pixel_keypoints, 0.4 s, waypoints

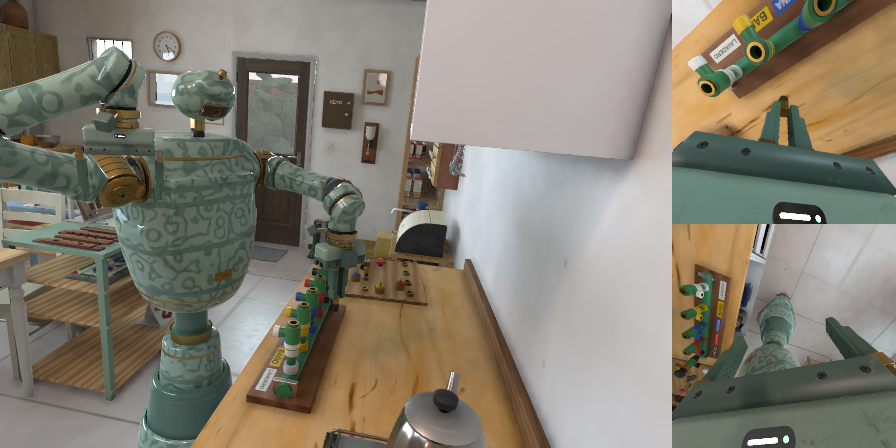R -395 -57 770, -8 96 26, -90 4 -43, 110. L 2 160 964, -7 96 26, 81 -9 58, 12. Base. Camera 619, 8 -96 -26

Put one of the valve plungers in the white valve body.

R285355500 L466525418466603418459606424 B500500500
